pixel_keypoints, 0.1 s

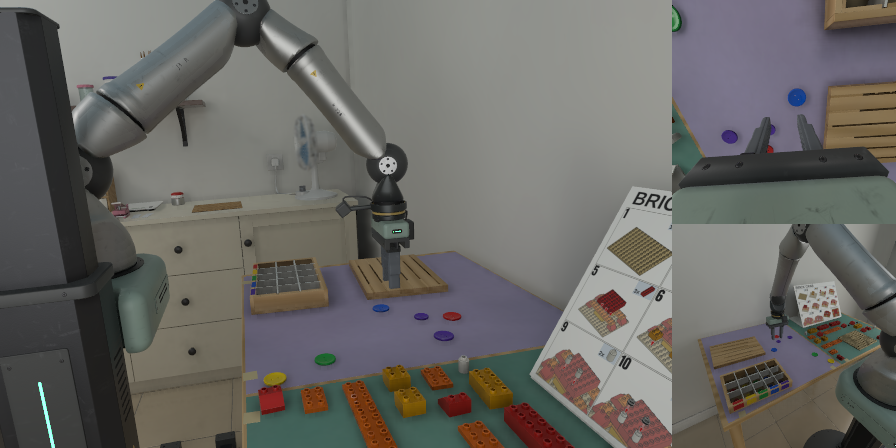R 108 106 896, 6 98 21, -14 -20 97, 38. Base. Camera 369, -6 -98 -21

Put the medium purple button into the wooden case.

R573496476580594476570579477 B500500500
